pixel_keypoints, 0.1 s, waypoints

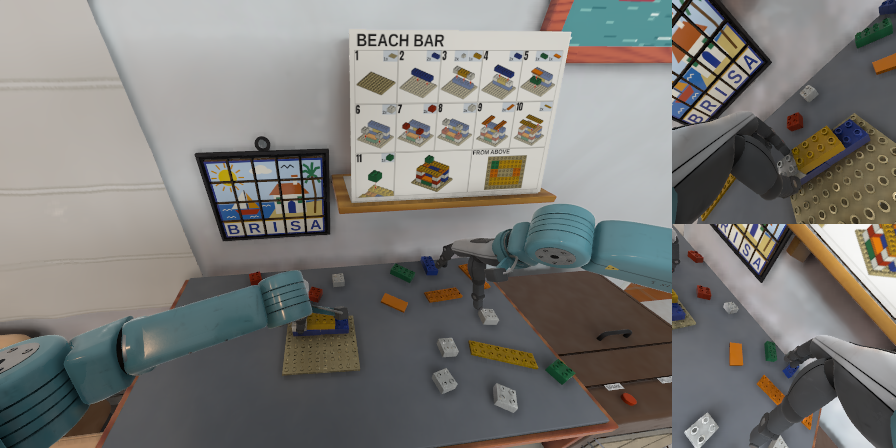R 261 124 525, 0 83 56, -28 -54 80, 96, tips 15 -12 123, 21 106 124, 4 106 125. L -77 212 556, -1 83 56, 16 55 -82, 21, tips 11 -20 124, 17 -67 125, 7 -45 62. Base. Head -16 34. Camera 548, 0 -83 -56

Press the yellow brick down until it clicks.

R638518501640617500603559500 L469582500472652494473624505t504503500i499493500m499502511 B500500500 E500500
